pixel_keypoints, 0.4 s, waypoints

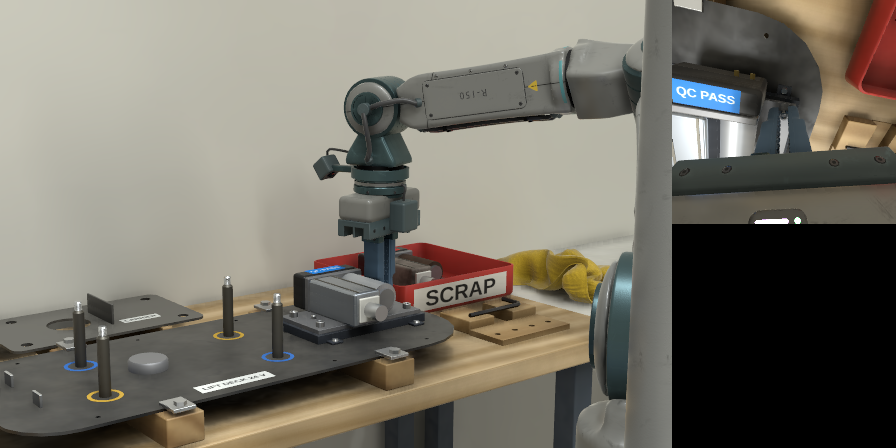R 54 80 1345, 0 98 19, 59 -15 79, 8. Camera 1192, 0 -98 -19

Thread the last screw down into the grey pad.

R543452500535596508551596491
